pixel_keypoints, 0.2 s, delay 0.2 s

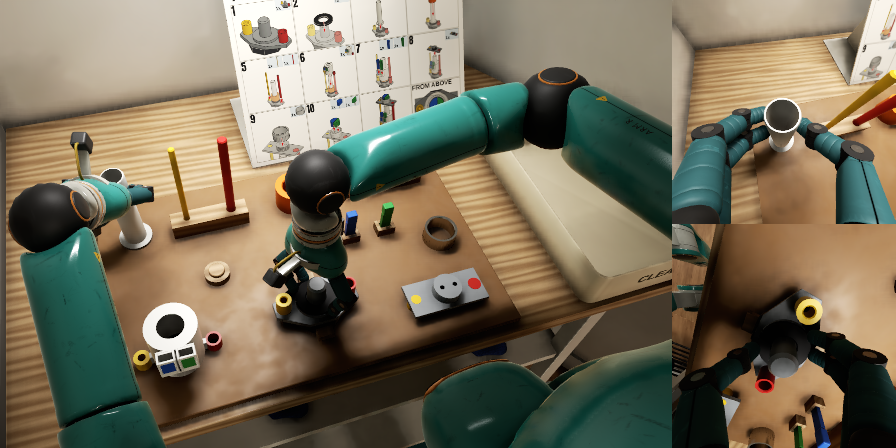R -29 98 829, -4 62 79, -75 -54 38, 51, tips 0 -35 146, 12 32 147, -12 34 147. L -305 -46 814, -8 -17 98, 100 -1 8, 26, tips 0 20 145, 12 -23 146, -12 -22 146. Base. Camera 770, 6 -61 -79

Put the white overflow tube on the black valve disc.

R480527500500628497458576503t500491500i500509500m500508500 L253467500292449499270449501t500480492i500516495m500516495
